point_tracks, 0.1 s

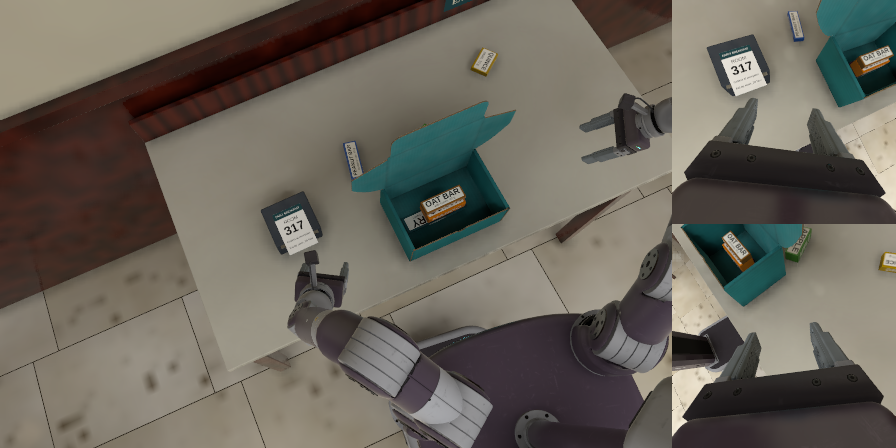R 579 -186 1249, -59 20 78, 8 -95 31, 70. L -21 96 1192, 12 -37 92, 99 11 -9, 71. Base. Camera 2119, -6 -31 -95
0: (641.4, 124.1, 1.155)
1: (588.7, 160.0, 1.235)
2: (586.2, 124.6, 1.262)
10: (317.2, 294.0, 1.081)
11: (346.2, 269.3, 1.188)
12: (305.0, 264.4, 1.196)
base: (0.000, 0.000, 0.000)

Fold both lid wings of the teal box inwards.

0: (641.8, 124.1, 1.155)
1: (589.0, 160.0, 1.235)
2: (586.5, 124.6, 1.263)
10: (317.6, 293.8, 1.081)
11: (346.6, 269.2, 1.187)
12: (305.4, 264.3, 1.195)
base: (-0.004, -0.050, 0.066)
